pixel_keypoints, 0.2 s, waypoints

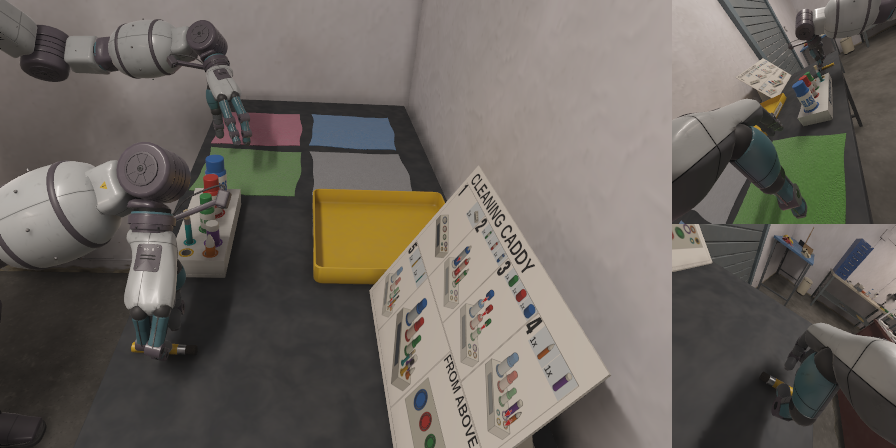R -254 176 776, -4 84 54, -1 54 -84, 15, tips 25 33 134, 26 83 135, 9 54 93. L -265 -221 1271, 9 94 34, -52 -25 82, 119, tips 21 14 152, 30 -130 154, 6 -130 154. Base. Camera 611, 6 -84 -54

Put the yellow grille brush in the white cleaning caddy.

R320583505336664502330685507t500500500i500500500m500500500 L385292500 B500500500
